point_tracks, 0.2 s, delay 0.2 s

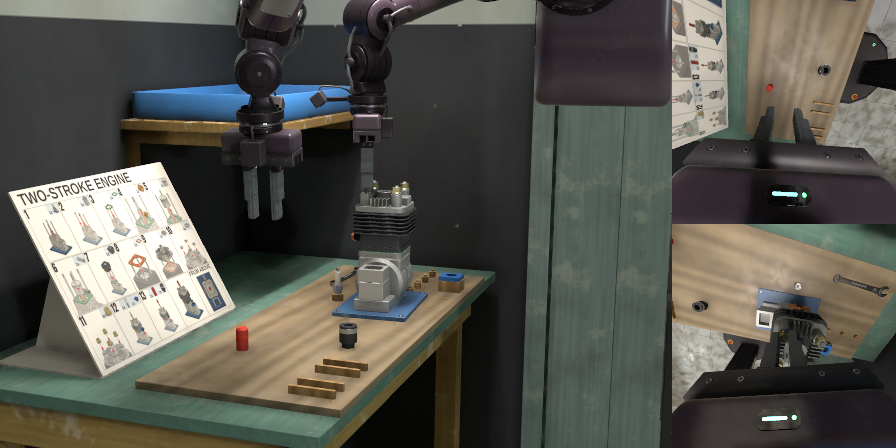R 55 -75 1779, 0 99 17, 5 -17 98, 12. L -106 -20 1503, 3 96 28, 96 5 -29, 26. Base. Camera 475, 0 -98 -17
0: (366.4, 112.4, 1.758)
1: (365.7, 181.7, 1.763)
2: (366.0, 179.4, 1.794)
10: (260.1, 130.1, 1.470)
11: (278.6, 210.2, 1.496)
12: (249.7, 208.6, 1.510)
base: (0.000, 0.000, 0.000)

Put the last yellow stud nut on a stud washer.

0: (366.4, 112.8, 1.758)
1: (364.5, 182.7, 1.756)
2: (367.1, 179.3, 1.802)
10: (259.9, 130.1, 1.470)
11: (278.5, 210.1, 1.496)
12: (249.6, 208.6, 1.509)
